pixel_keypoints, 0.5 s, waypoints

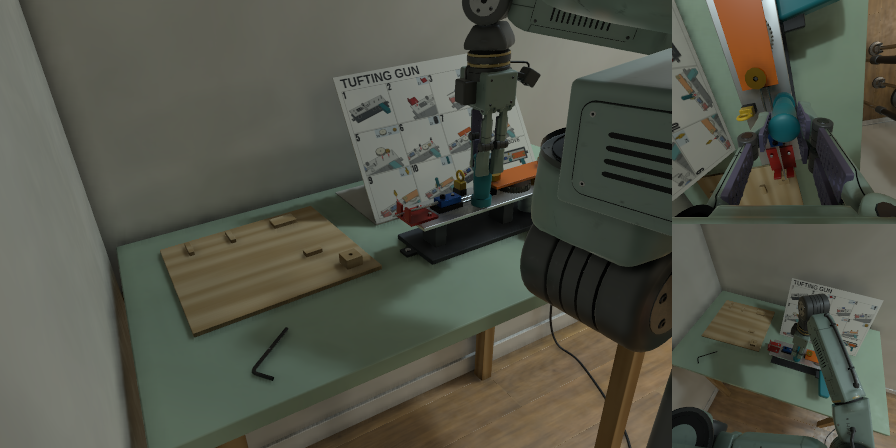R 244 -107 819, 8 88 46, 25 43 -87, 30. Base. Camera 457, -9 -88 -46

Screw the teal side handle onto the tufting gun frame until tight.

R650293499647399483644405517 B500500500
